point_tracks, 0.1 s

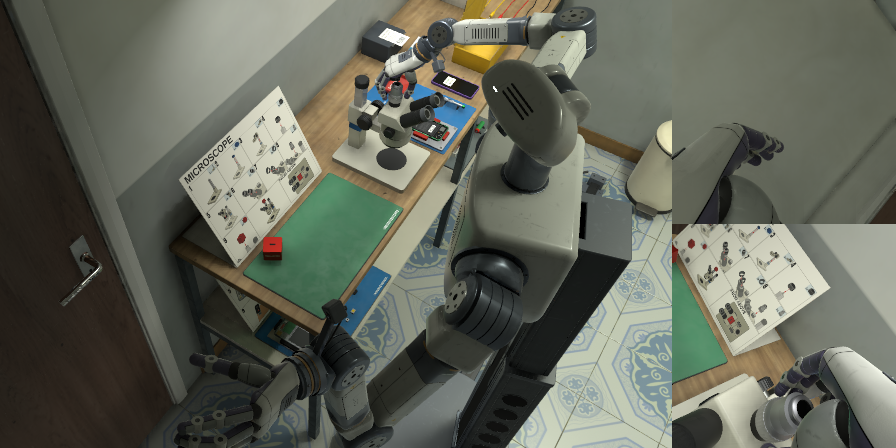R 166 -359 1763, -3 61 79, -100 -4 -1, 45, tips 15 17 124, 23 77 126, 6 77 125, -10 40 66, -22 39 59. L -177 211 790, -98 -13 -17, -7 -53 84, 96, tips 15 12 123, 21 -106 124, 4 -106 125, -13 -107 122, -28 -104 102. Base. Camera 2241, 4 -61 -79
0: (399.6, 58.1, 1.668)
1: (406.6, 93.8, 1.763)
2: (383.1, 92.9, 1.763)
3: (0.015, 0.017, 0.124)
4: (0.023, 0.077, 0.126)
5: (0.006, 0.077, 0.125)
6: (-0.010, 0.040, 0.066)
7: (-0.022, 0.039, 0.059)
10: (288.2, 401.0, 0.810)
11: (197.5, 359.5, 0.838)
12: (186.6, 430.7, 0.741)
13: (0.015, 0.012, 0.123)
14: (0.021, -0.106, 0.124)
15: (0.004, -0.106, 0.125)
16: (-0.013, -0.107, 0.122)
17: (-0.028, -0.104, 0.102)
base: (0.000, 0.000, 0.000)

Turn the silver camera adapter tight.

0: (399.6, 58.2, 1.668)
1: (405.1, 90.8, 1.771)
2: (383.8, 96.2, 1.754)
5: (0.006, 0.078, 0.125)
6: (-0.010, 0.040, 0.065)
7: (-0.021, 0.039, 0.059)
10: (287.9, 400.8, 0.810)
11: (197.2, 359.4, 0.838)
12: (186.3, 430.6, 0.741)
